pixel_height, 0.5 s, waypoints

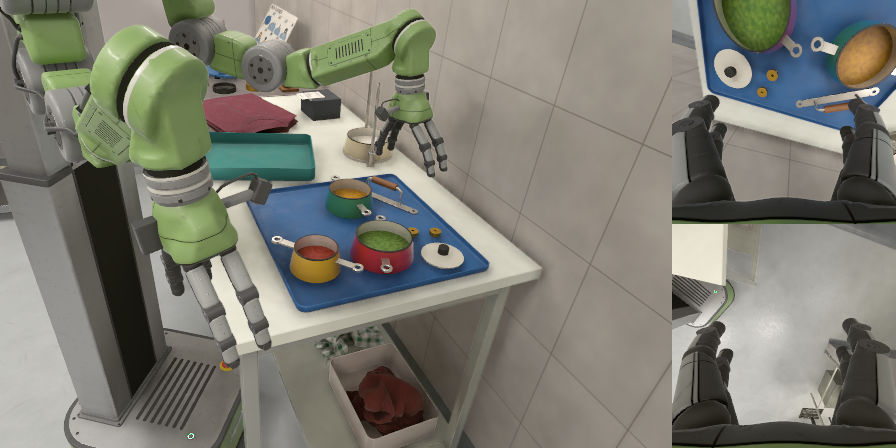R -112 374 397, 14 99 -2, 59 -10 -80, 126, tips 18 -74 147, 18 74 147, -18 74 147, -18 -74 147. L 186 420 943, 14 99 0, -60 9 80, 126, tips 18 79 144, 18 -79 144, -18 -79 144, -18 79 144. Base. Camera 602, 3 53 84, 100 -6 0

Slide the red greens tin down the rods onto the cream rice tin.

R215309229500500500500 L389199136500502514500t500500499i500500500m500500500r500500500 B500500500
